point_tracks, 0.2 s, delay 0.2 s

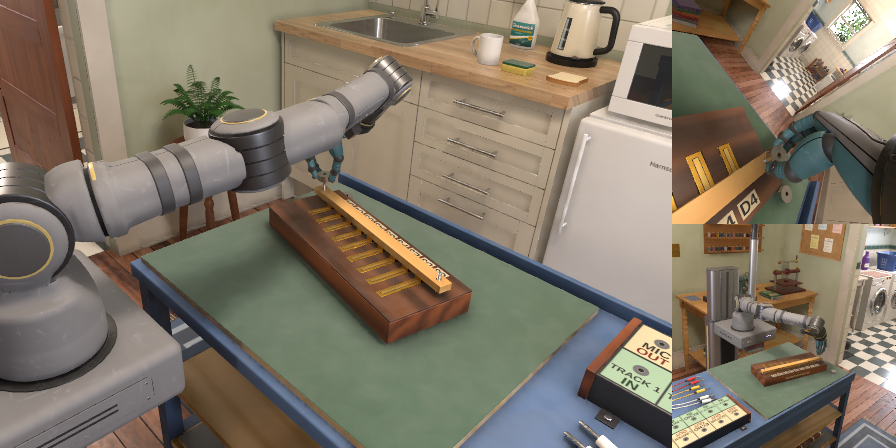R -21 -92 1035, -5 87 49, -81 -33 49, 19, tips 13 23 105, 21 54 106, 6 56 105. Base. Camera 540, 5 -87 -49
0: (326.2, 108.6, 0.976)
1: (332.0, 175.6, 1.025)
2: (314.9, 169.6, 1.045)
3: (0.013, 0.023, 0.105)
4: (0.021, 0.054, 0.106)
5: (0.006, 0.056, 0.105)
base: (0.000, 0.000, 0.000)

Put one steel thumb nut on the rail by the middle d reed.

0: (325.4, 110.8, 0.978)
1: (328.6, 176.4, 1.031)
2: (318.0, 172.7, 1.043)
3: (0.014, 0.035, 0.102)
4: (0.019, 0.047, 0.104)
5: (0.005, 0.051, 0.103)
